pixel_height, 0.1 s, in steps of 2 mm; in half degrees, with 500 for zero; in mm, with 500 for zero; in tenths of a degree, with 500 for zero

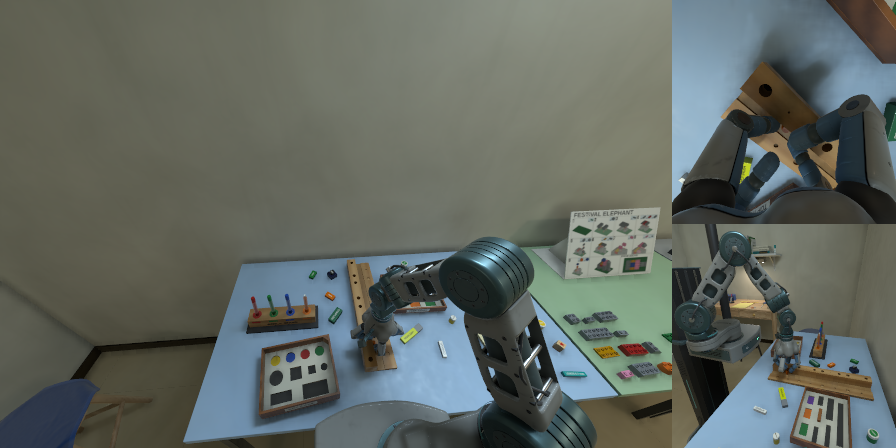R 133 768 356, 0 100 0, -8 0 100, 21, tips 0 -20 157, 21 0 124, 0 20 157, -21 0 125. Base. Camera 1569, 0 61 79, 100 0 0

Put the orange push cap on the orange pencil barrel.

R374340395500500500501t500499500i500500500m500500500r499500500
